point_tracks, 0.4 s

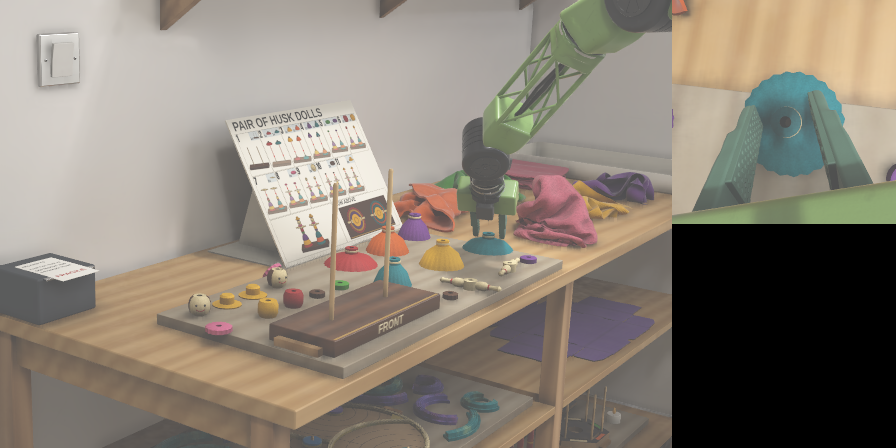R 305 19 2222, 13 64 75, 96 9 -25, 40. Camera 1389, 3 -97 -24
0: (486.7, 192.3, 2.131)
1: (473.3, 230.9, 2.230)
2: (503.7, 233.9, 2.214)

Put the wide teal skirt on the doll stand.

0: (486.6, 192.6, 2.132)
1: (479.2, 231.8, 2.227)
2: (497.6, 233.6, 2.218)
